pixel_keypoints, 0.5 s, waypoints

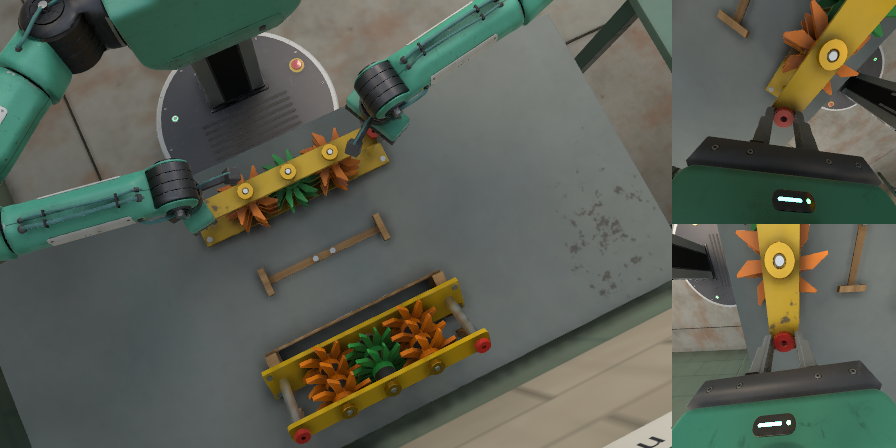R -259 -23 1228, 0 17 99, 55 82 -14, 31. L 74 -182 1257, -1 17 98, -77 -63 11, 29. Base. Camera 1367, 1 -17 -99

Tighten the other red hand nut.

R348460499349473498378486501 L540326499521358498550358502 B500500500
